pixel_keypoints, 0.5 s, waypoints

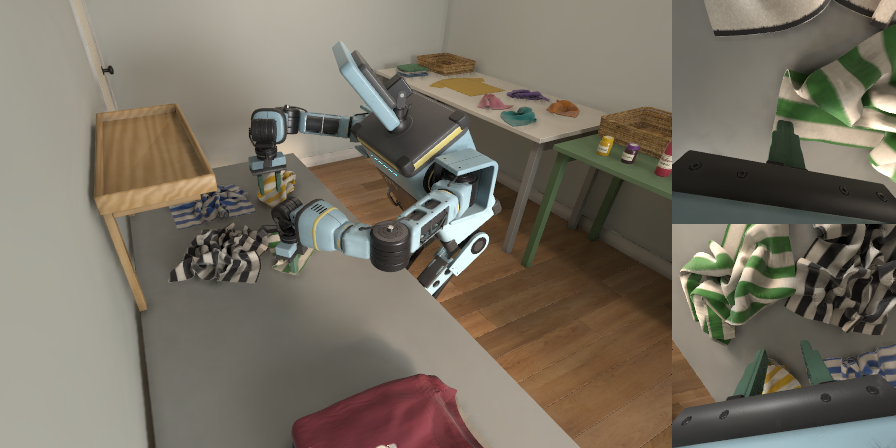R -220 -115 1341, 0 83 56, -92 22 -33, 45. L -128 135 1223, 2 80 60, 37 -56 74, 0. Base. Camera 1611, 0 -83 -56

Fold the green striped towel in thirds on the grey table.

R430398500 L453520493460556505452574482 B500500500
